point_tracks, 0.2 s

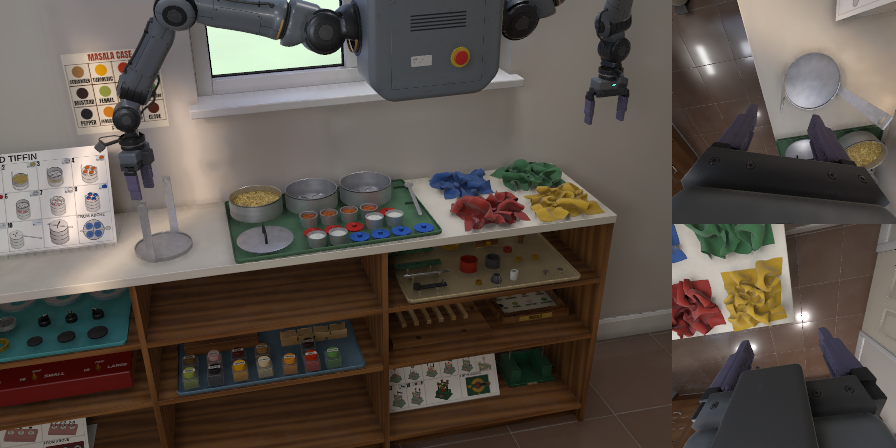R 805 -318 2088, 4 89 45, 98 -14 17, 94. L -528 -94 1900, 7 89 45, 17 -46 87, 71. Base. Camera 1822, -4 -89 -45
0: (608.8, 77.5, 2.034)
1: (586.0, 119.0, 2.078)
2: (620.5, 114.8, 2.098)
10: (132.7, 147.1, 1.846)
11: (148.2, 181.7, 1.940)
12: (134.5, 195.5, 1.860)
base: (0.000, 0.000, 0.000)

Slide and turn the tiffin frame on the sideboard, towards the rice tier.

10: (130.4, 148.9, 1.844)
11: (142.6, 185.7, 1.924)
12: (133.7, 194.7, 1.873)
